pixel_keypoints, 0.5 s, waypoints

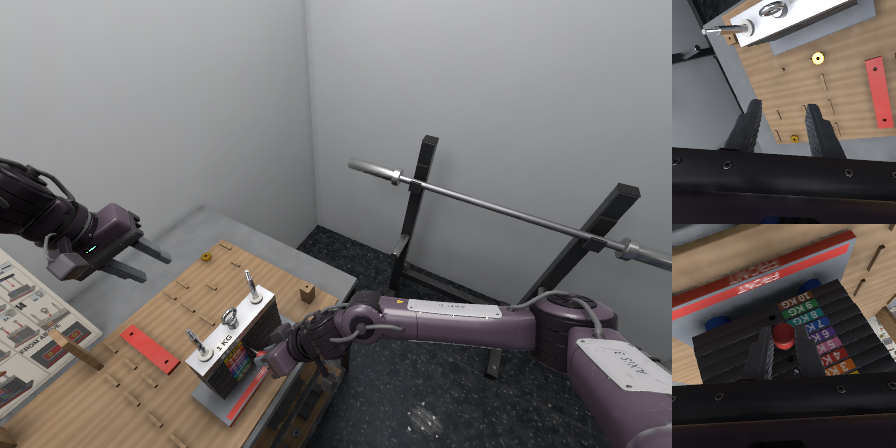R -154 287 630, -69 45 57, -47 32 -82, 20. L -321 73 504, 30 49 81, -78 62 -8, 42. Base. Camera 761, 0 -72 -70

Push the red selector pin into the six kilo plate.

R458673508427686494421695520 B500500500
